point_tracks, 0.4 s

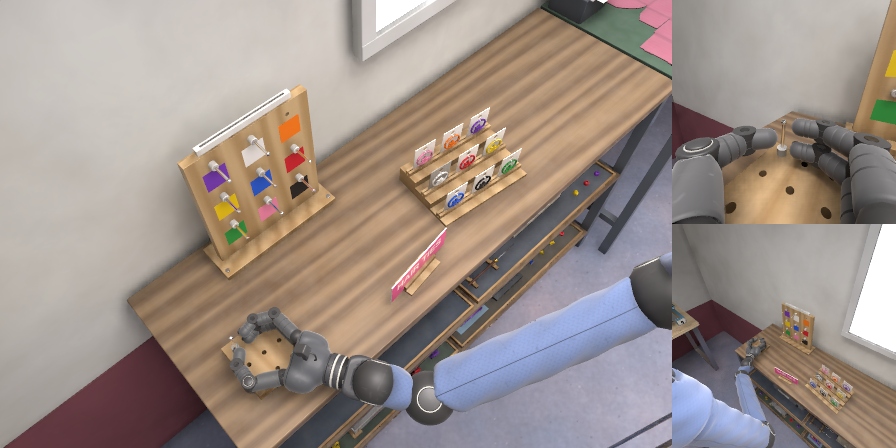R -180 220 1072, -94 -21 27, 32 -81 50, 15, tips 0 -19 159, 15 18 161, -15 18 160. Base. Camera 1069, -5 -55 -83
0: (297.9, 359.2, 1.040)
1: (234.3, 350.4, 1.063)
2: (241.8, 333.3, 1.081)
3: (0.000, -0.019, 0.159)
4: (0.015, 0.018, 0.161)
5: (-0.015, 0.018, 0.160)
base: (0.000, 0.000, 0.000)

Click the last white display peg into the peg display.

0: (290.3, 357.7, 1.047)
1: (227.2, 349.3, 1.071)
2: (235.0, 332.1, 1.088)
3: (0.000, -0.020, 0.159)
4: (0.015, 0.019, 0.161)
5: (-0.015, 0.019, 0.161)
